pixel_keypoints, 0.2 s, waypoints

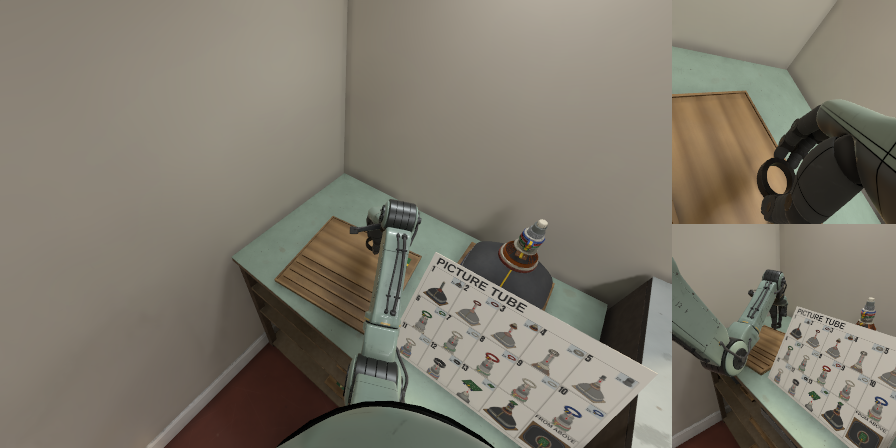R 119 51 912, 0 68 73, 0 -73 68, 45, tips 20 22 148, 31 86 150, 8 86 149, -13 51 67. Base. Camera 819, 0 -69 -72

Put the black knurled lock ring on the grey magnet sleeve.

R560474469555527476552508467t501517497i499491498m500494499r500501500 B500500500
